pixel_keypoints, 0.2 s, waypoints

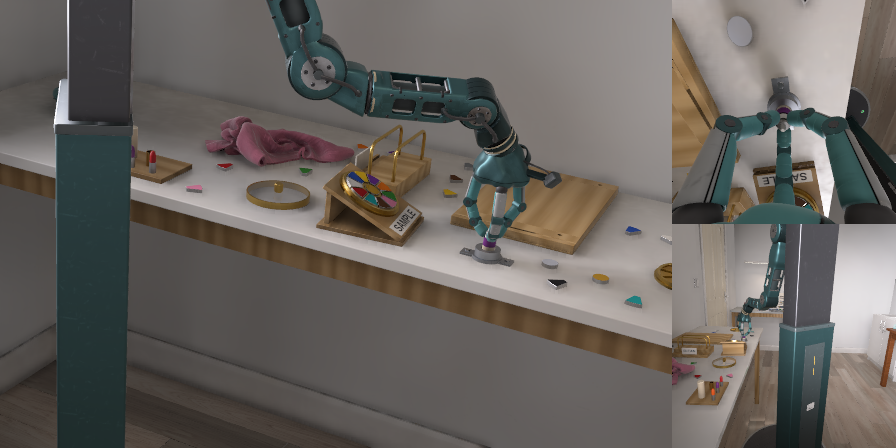R 264 12 1904, -9 91 40, -89 11 -45, 11, tips 0 -14 151, 11 6 151, -12 7 151. Base. Camera 761, 9 -92 -38

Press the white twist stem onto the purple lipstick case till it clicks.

R664406499664501501642506497t500527482i467481471m535480469 B500500500
